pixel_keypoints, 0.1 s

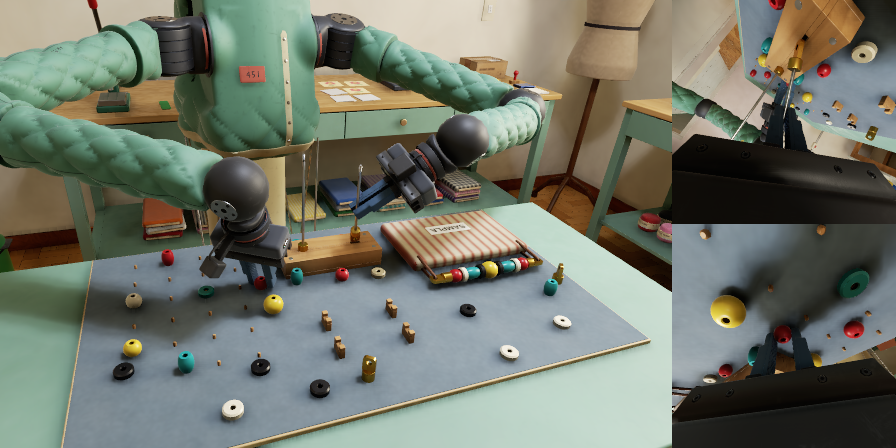R -124 90 815, 5 66 75, -97 -16 20, 22. L 39 -26 826, -84 55 3, 46 72 -52, 4. Camera 500, 4 -88 -48

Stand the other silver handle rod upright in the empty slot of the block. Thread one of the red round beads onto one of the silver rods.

R412510500436582501415576500 L581421500526488498518470501
